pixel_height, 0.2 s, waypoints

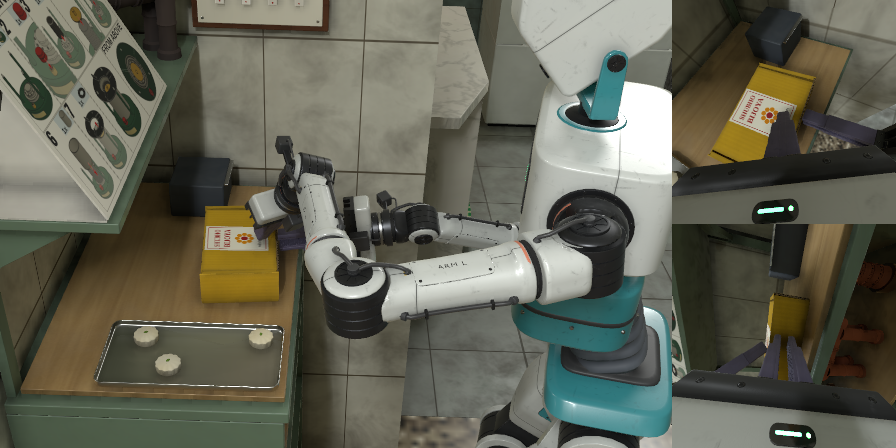R -69 912 1322, -99 15 -1, 15 99 0, 13. L -109 873 1288, -35 78 52, 84 1 55, 0. Base. Camera 964, 2 55 83, 100 -3 0

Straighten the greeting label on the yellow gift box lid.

R290233058500500500505 L263226105499500499515 B500500500
